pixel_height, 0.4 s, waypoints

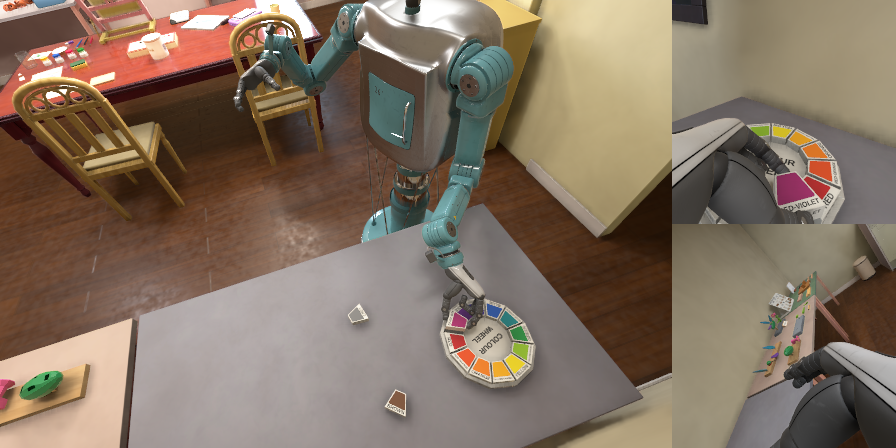R -272 460 825, 29 14 -95, -94 20 -26, 96, tips 15 -12 123, 21 106 124, 4 106 125. L 217 808 296, -32 68 -66, -90 0 43, 26, tips 15 -18 124, 15 -73 125, 6 -45 63. Base. Camera 867, -9 79 61, 99 11 0

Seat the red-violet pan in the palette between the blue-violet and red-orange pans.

R257095406 L457320054501500500485t501489498i501510498m500500500 B500500500
